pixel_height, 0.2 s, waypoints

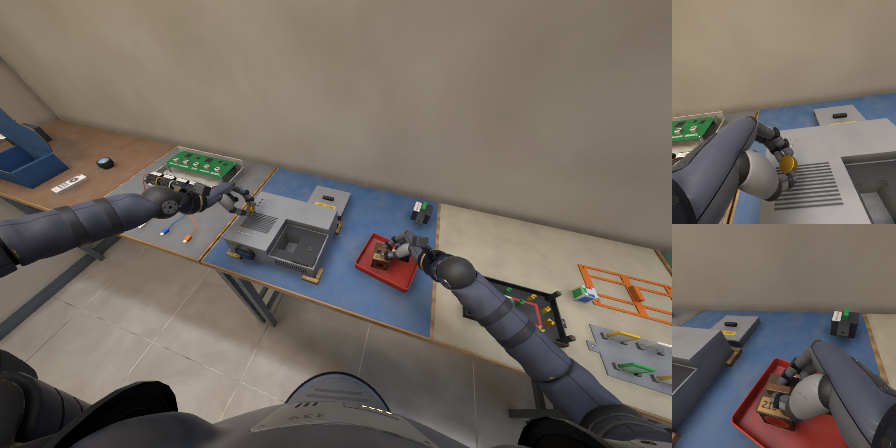R 148 561 368, -66 71 22, 32 0 95, 4, tips 15 33 125, 16 58 126, 6 46 63, -10 43 56, -22 42 51. L -265 492 472, 51 85 10, -6 15 -99, 17, tips 14 -30 124, 23 -63 125, 7 -62 125, -10 -43 55, -22 -42 51. Base. Head 4 50. Camera 631, 0 77 64, 100 0 0

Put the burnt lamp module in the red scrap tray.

R385248070500500500504t500497500i499504500m500500500r500500500l500500500 L248207140500500500485t501484495i500507498m500509496r500501500l500500500 B500500500
